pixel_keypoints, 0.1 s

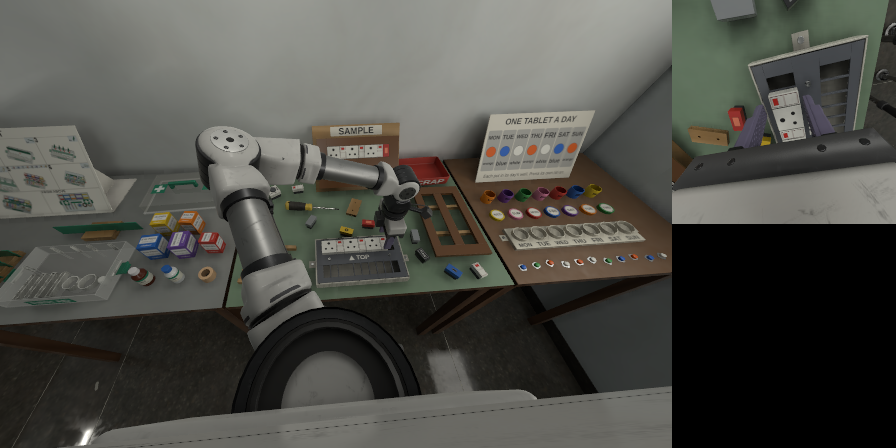R 153 41 697, -1 61 79, 9 79 -61, 52. Base. Head -4 53. Camera 650, 0 -61 -79

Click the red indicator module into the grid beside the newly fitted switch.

R555473493543498494550526495 B500500500 E499500
